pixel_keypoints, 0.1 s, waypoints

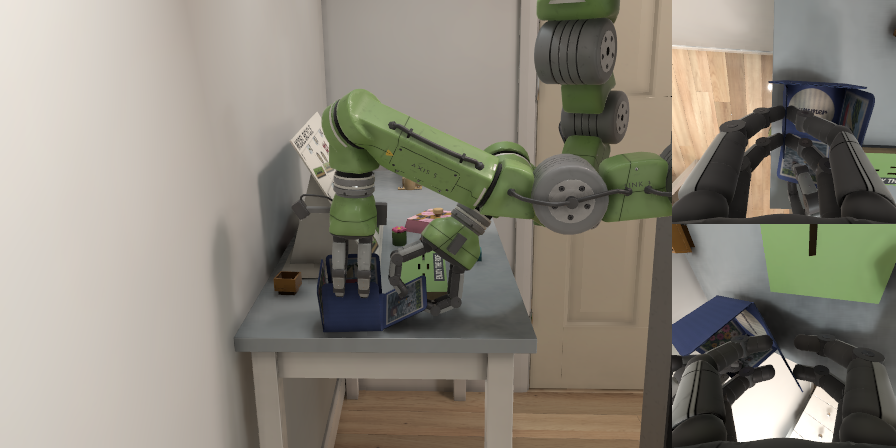R 113 122 1095, -59 80 8, 81 59 0, 20, tips 19 -18 131, 18 18 131, -18 17 130, -18 -18 131. L 25 97 1057, -1 95 30, 8 -30 95, 0, tips 18 7 146, 18 -5 146, -18 -6 146, -18 7 146. Base. Camera 457, -5 -96 -27

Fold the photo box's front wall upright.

R621523506559590507574615506t500500499i500500499m500500499r500501500 L516481499t500492496i500511495m500512494r500488495 B500500500
